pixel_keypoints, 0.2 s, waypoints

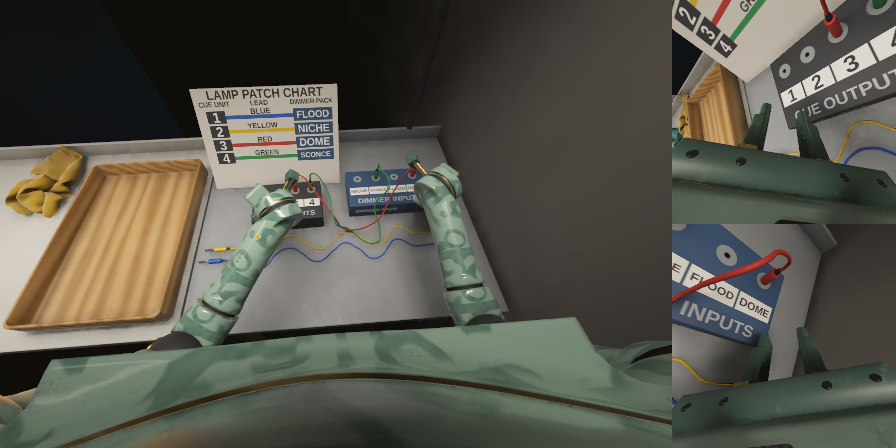R 273 -111 704, 32 -20 93, 56 -75 -35, 32. L -194 -52 666, -41 -15 90, 63 67 39, 32. Base. Head -4 59. Camera 676, 0 -51 -86

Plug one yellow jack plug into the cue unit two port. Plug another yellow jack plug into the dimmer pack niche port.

R594452492593464489604435486 L428480497423492491410463490
